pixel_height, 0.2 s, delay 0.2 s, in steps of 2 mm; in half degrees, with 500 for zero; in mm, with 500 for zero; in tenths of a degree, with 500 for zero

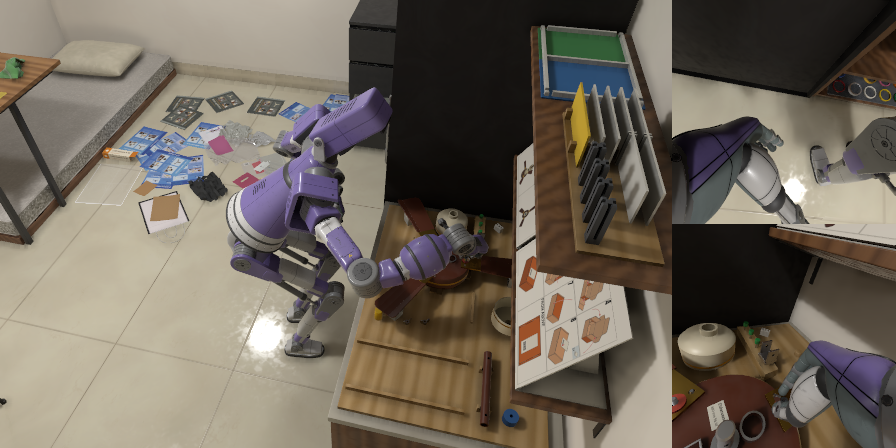R 405 1294 1147, -11 96 24, 92 0 40, 4, tips 15 34 124, 16 60 125, 6 46 66, -10 42 59. L -58 1742 1752, -59 61 -54, -65 -75 -13, 96, tips 15 12 123, 21 -106 124, 4 -106 125, -13 -107 122. Base. Camera 2181, -1 71 71, 100 1 0

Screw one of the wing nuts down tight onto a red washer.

R466254444461513485501t500499500i500501500m500498506r500498507 L327222219
